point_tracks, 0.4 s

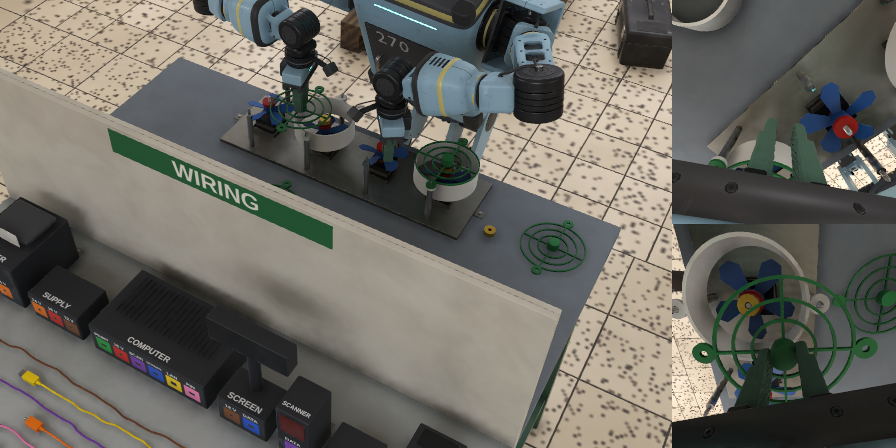R -84 -289 2020, -1 68 73, -33 68 -65, 26. L 117 -162 1923, -2 68 73, -8 -73 68, 17. Base. Camera 1445, 1 -69 -73
0: (299.1, 60.4, 1.933)
1: (303.3, 96.2, 2.035)
2: (296.4, 107.5, 2.006)
10: (390.0, 110.4, 1.835)
11: (385.6, 146.2, 1.935)
12: (387.5, 157.0, 1.911)
base: (0.000, 0.000, 0.000)

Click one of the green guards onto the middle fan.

0: (322.7, 58.8, 1.949)
1: (324.9, 96.0, 2.047)
2: (320.4, 103.8, 2.026)
10: (396.6, 114.7, 1.830)
11: (392.1, 150.5, 1.930)
12: (394.1, 161.4, 1.905)
